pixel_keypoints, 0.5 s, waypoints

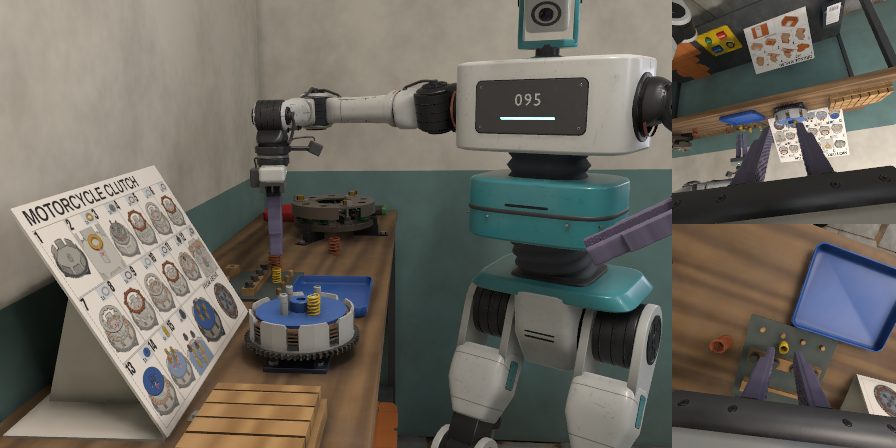R -120 45 1266, 2 98 20, 4 20 -98, 30. L 334 32 807, -82 45 36, -30 20 -93, 40. Base. Camera 1196, -2 -98 -20

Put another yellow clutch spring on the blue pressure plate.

R438477507440559507439569507 L851471500 B500500500
